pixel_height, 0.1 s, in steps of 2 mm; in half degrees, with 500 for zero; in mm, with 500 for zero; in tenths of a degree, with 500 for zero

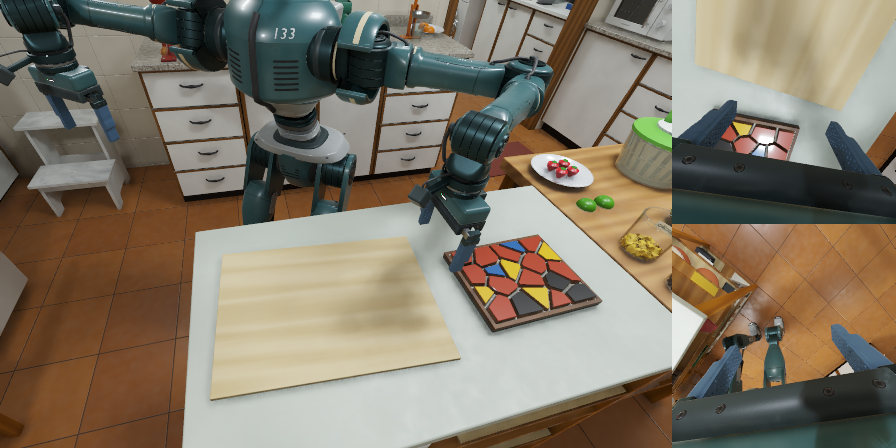R -495 360 636, 0 100 0, -93 0 37, 110. L 209 433 416, 0 100 0, -27 0 96, 110. Base. Camera 1441, 3 69 72, 100 -5 0

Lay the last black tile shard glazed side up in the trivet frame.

R089127541 L435239504500500501500 B500500500
